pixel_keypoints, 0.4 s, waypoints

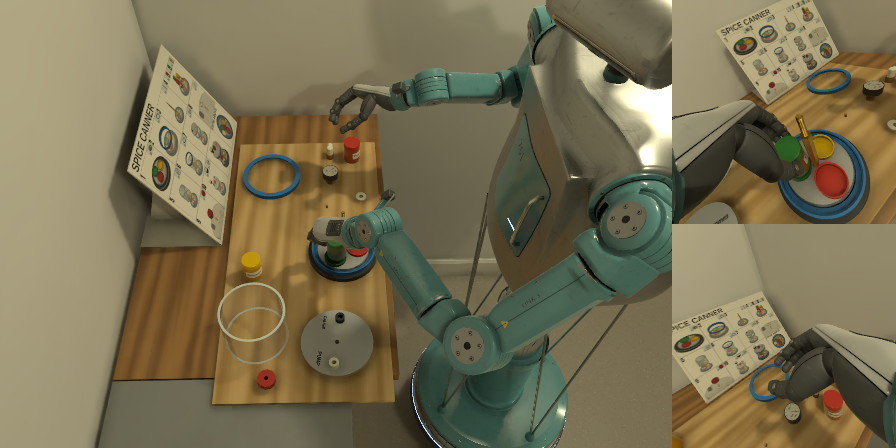R 9 -230 1409, -69 70 19, -53 -66 53, 23, tips 15 28 124, 24 65 125, 6 66 125. L -2 35 1346, 9 31 94, 97 18 -15, 35, tips 16 -19 124, 21 -69 125, 4 -69 126. Base. Camera 1180, -1 -62 -79

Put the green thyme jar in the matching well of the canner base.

R540290500509358498497339501t500500500i500500500m500500500 L493498506506527507489522505t501484497i499510498m499506499 B500499500
